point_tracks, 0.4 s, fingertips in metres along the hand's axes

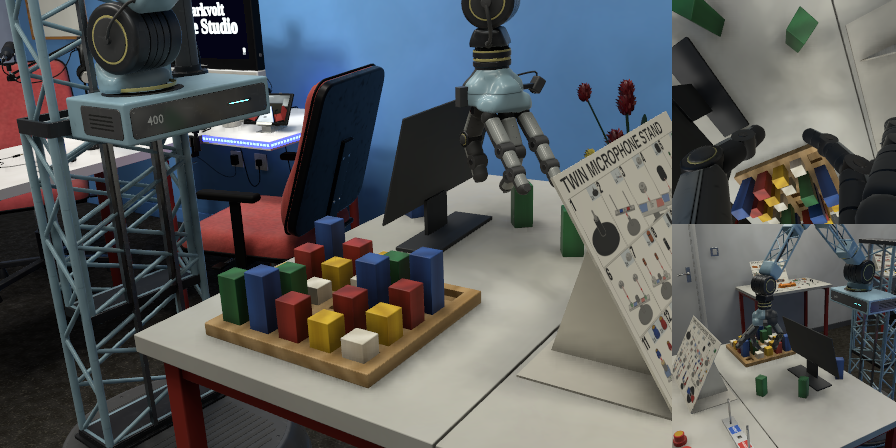R 260 -82 1274, 7 95 31, 39 26 -88, 50, tips 0 -38 176, 30 125 157, 0 36 178, -30 124 157. Camera 1302, -7 -95 -31
0: (491.3, 101.0, 1.237)
1: (480.3, 169.2, 1.305)
2: (504.4, 177.7, 1.243)
3 thumb: (0.000, -0.038, 0.176)
4 index: (0.030, 0.125, 0.157)
5 middle: (0.000, 0.036, 0.178)
6 ring: (-0.030, 0.124, 0.157)

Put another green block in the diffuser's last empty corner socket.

0: (510.9, 96.7, 1.318)
1: (502.2, 160.3, 1.389)
2: (520.0, 169.2, 1.323)
4 index: (0.030, 0.125, 0.156)
6 ring: (-0.030, 0.125, 0.157)
